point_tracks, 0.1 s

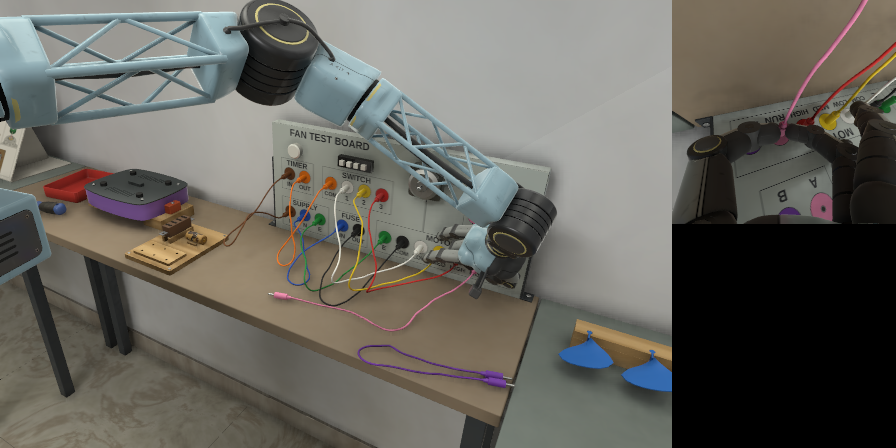R 294 95 1013, 1 35 94, -85 -49 19, 4, tips 0 -16 158, 30 95 176, 0 11 162, -30 94 177. Camera 601, 2 -89 -45
0: (491.0, 251.2, 0.900)
1: (479.3, 270.7, 1.010)
2: (469.0, 264.8, 1.015)
3: (0.000, -0.016, 0.158)
4: (0.030, 0.095, 0.176)
5: (0.000, 0.011, 0.162)
6: (-0.030, 0.094, 0.177)

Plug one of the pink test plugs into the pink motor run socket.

0: (490.7, 250.3, 0.904)
1: (478.0, 269.3, 1.014)
2: (469.5, 264.5, 1.018)
3: (0.000, 0.004, 0.144)
5: (0.000, -0.021, 0.138)
